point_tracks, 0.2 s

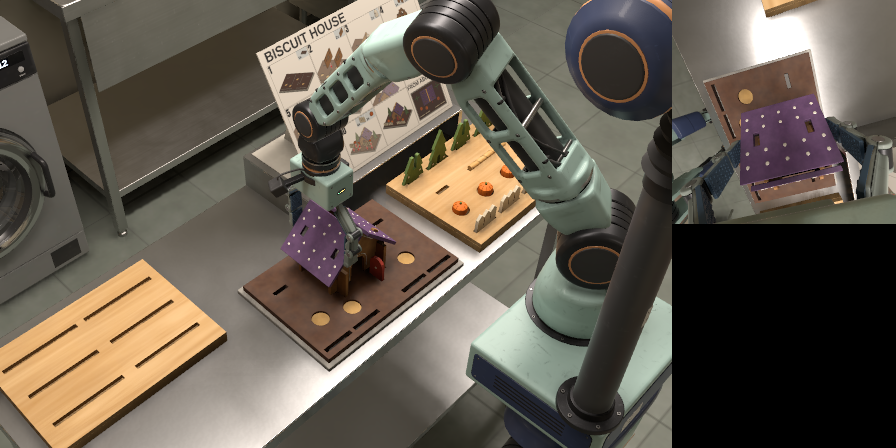R -24 30 1508, 0 71 71, -69 -51 51, 129. Base. Camera 1196, 0 -71 -70
0: (320.8, 190.5, 1.423)
1: (350.8, 261.8, 1.469)
2: (294.0, 218.7, 1.546)
base: (0.000, 0.000, 0.000)

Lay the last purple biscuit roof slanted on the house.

0: (321.4, 190.6, 1.424)
1: (350.7, 261.3, 1.472)
2: (295.2, 219.1, 1.547)
